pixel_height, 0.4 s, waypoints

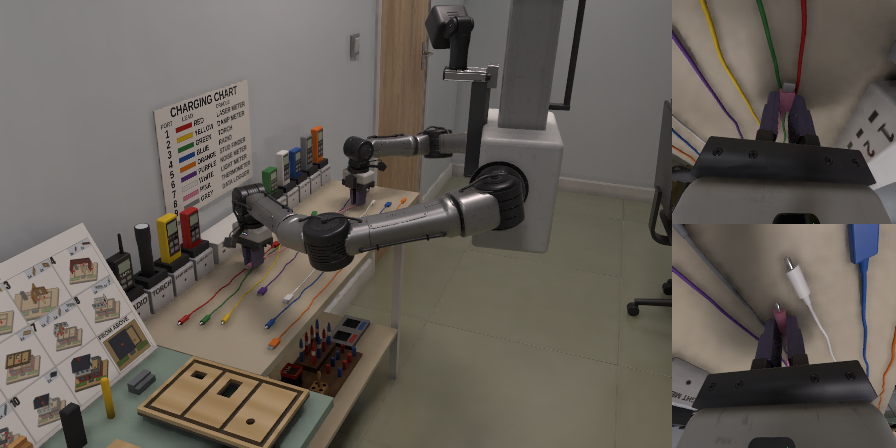R 72 746 1859, 1 100 1, 75 0 -66, 11. L -217 746 1439, 0 100 0, -81 0 58, 15. Base. Camera 768, 0 41 91, 100 0 0

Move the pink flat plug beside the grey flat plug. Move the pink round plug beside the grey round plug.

R363181074500485500489 L268238073500490500485 B500500500
